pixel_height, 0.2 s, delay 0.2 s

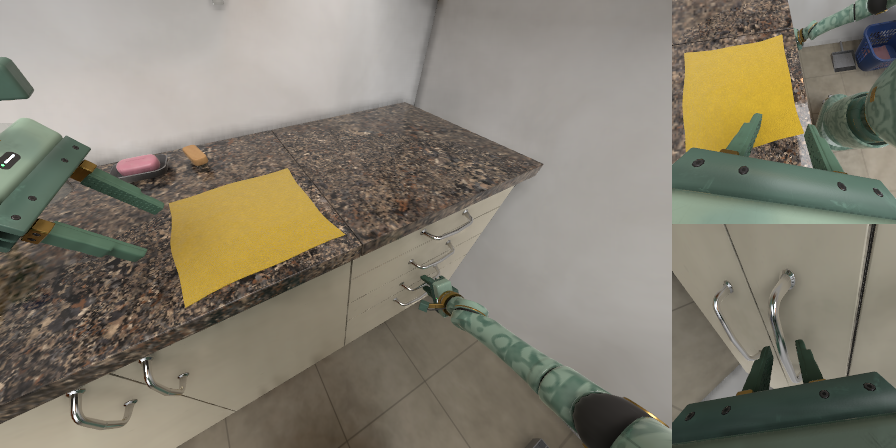R 315 710 398, -15 59 79, -28 -79 54, 32. L -238 198 187, 51 83 20, 16 14 -98, 60. Base. Head 0 46. Camera 742, 0 72 70, 100 0 0

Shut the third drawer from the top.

R439293078500500500500 L140226544 B500500500 E500500
